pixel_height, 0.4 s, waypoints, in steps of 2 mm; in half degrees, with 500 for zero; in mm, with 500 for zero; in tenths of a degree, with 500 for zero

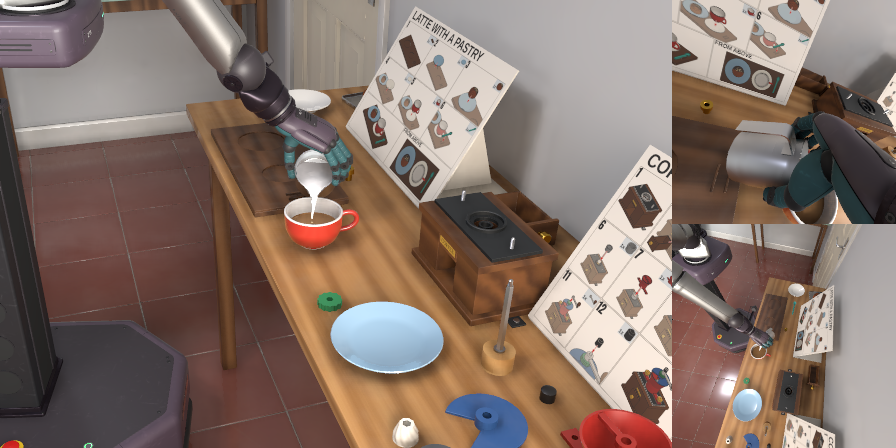R -20 612 1224, 1 99 16, 100 -2 1, 64, tips 15 8 125, 21 88 125, 4 86 125, -12 82 121, -28 82 109. Base. Camera 1488, 1 50 86, 100 -3 0

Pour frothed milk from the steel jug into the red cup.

R314170439502500500485t501540491i499475497m501487498r500495500
